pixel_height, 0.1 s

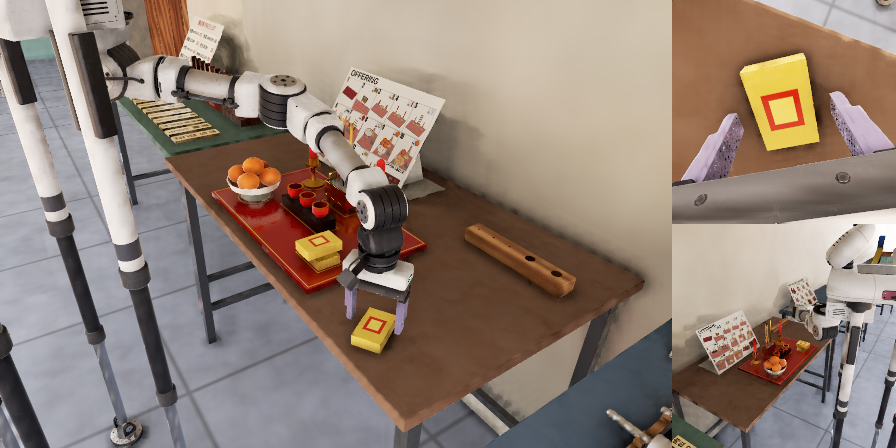R 74 593 690, 0 100 0, -90 0 43, 80. Base. Camera 631, 0 50 87, 100 -1 0

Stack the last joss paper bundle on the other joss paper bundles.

R374325021500500500460 B500500500
